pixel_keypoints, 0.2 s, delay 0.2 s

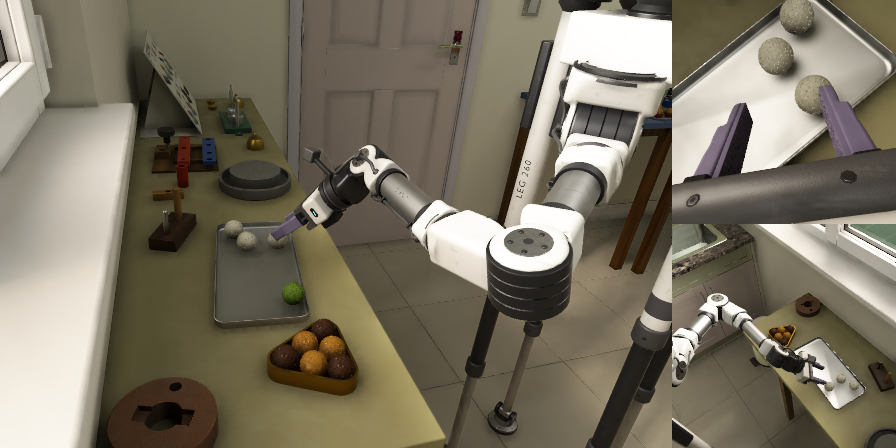R -100 4 981, -74 45 50, 31 -43 84, 56. Camera 1352, 6 -88 -48

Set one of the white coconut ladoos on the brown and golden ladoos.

R487452534437506533452482531
